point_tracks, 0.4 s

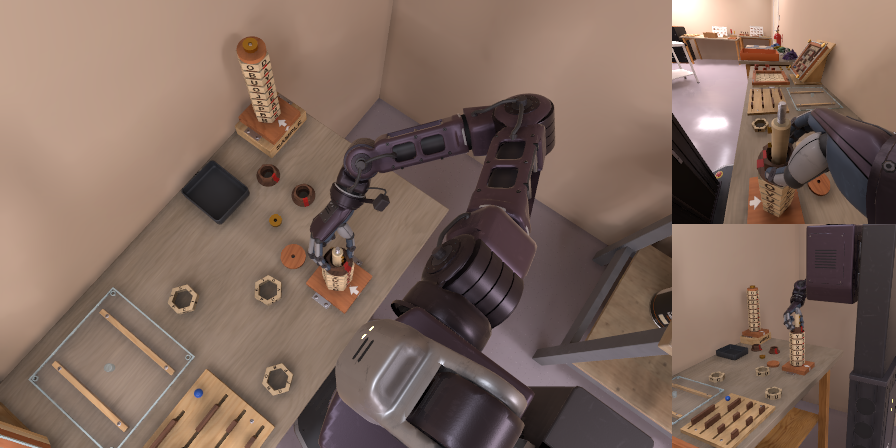R 3 65 917, 23 77 59, -92 37 -13, 36, tips 13 15 105, 20 63 105, 5 64 105, -8 36 47, -18 35 43. Base. Camera 1083, 0 -32 -95
0: (320.9, 207.2, 0.846)
1: (349.8, 251.4, 0.921)
2: (323.0, 262.5, 0.914)
3: (0.013, 0.015, 0.105)
4: (0.020, 0.063, 0.105)
5: (0.005, 0.064, 0.105)
6: (-0.008, 0.036, 0.047)
7: (-0.018, 0.035, 0.043)
base: (0.000, 0.000, 0.000)

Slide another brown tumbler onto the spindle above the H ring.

0: (320.7, 207.3, 0.846)
1: (353.1, 250.0, 0.922)
2: (319.1, 264.1, 0.913)
3: (0.012, 0.007, 0.105)
4: (0.020, 0.071, 0.106)
5: (0.005, 0.071, 0.106)
6: (-0.008, 0.036, 0.049)
7: (-0.018, 0.034, 0.043)
